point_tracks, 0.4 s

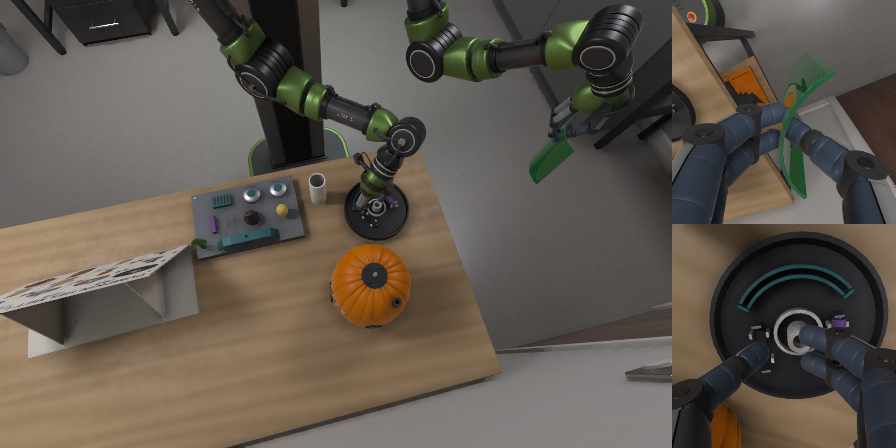R 97 -64 965, 0 35 94, 75 -62 23, 23, tips 0 -20 145, 12 20 146, -12 20 146. L 488 -195 784, -5 34 94, 96 29 -5, 0, tips 0 7 145, 12 -7 147, -12 -7 146. Base. Camera 959, 1 -36 -93
0: (376.4, 178.0, 0.852)
1: (365.7, 203.8, 0.960)
2: (377.4, 193.9, 0.970)
3: (0.000, -0.020, 0.145)
4: (0.012, 0.020, 0.146)
5: (-0.012, 0.020, 0.146)
10: (602.2, 94.9, 0.671)
11: (565.4, 133.7, 0.783)
12: (556.3, 131.2, 0.784)
13: (0.000, 0.007, 0.145)
14: (0.012, -0.007, 0.147)
15: (-0.012, -0.007, 0.146)
base: (0.000, 0.000, 0.000)

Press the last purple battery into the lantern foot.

0: (326.3, 193.7, 0.835)
1: (320.5, 216.7, 0.945)
2: (334.4, 207.4, 0.953)
3: (0.000, -0.021, 0.145)
5: (-0.012, 0.021, 0.146)
10: (602.3, 95.2, 0.671)
11: (565.5, 134.0, 0.783)
12: (556.4, 131.4, 0.784)
13: (0.000, -0.001, 0.141)
14: (0.012, 0.001, 0.144)
15: (-0.012, -0.001, 0.144)
